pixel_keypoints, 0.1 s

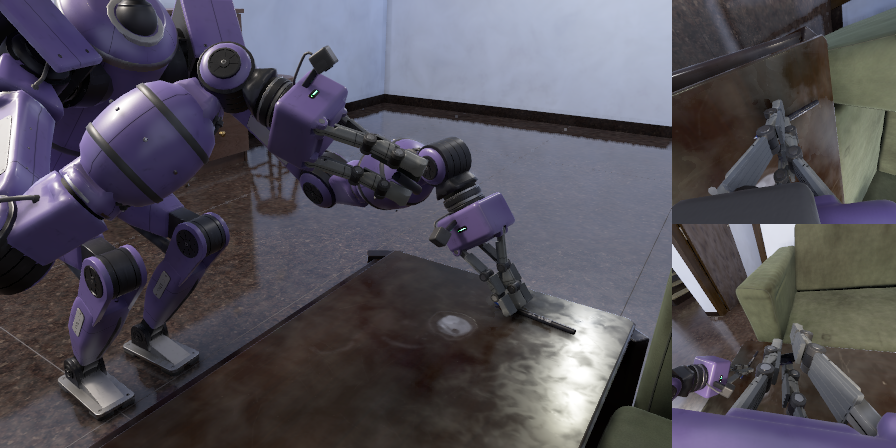R 83 -62 650, 87 49 -12, -44 63 -63, 8. L 285 118 864, 44 89 -10, 57 -36 -74, 0. Camera 463, 0 -92 -38

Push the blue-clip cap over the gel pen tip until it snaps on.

R482352500571415496564429504 L623503526663599525651604529
